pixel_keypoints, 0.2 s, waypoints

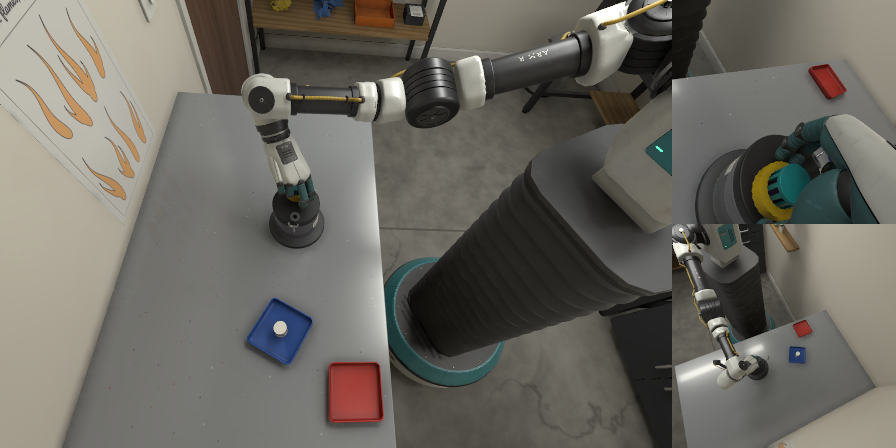R -91 -82 766, -8 48 88, 52 77 -37, 56, tips 15 12 124, 24 82 125, 6 83 125, -10 41 65, -22 39 59. Base. Camera 1605, 9 -47 -88

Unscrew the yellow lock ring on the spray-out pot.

R459396500455430500465464500t500500500i500500500m500500500r500500500l500500499
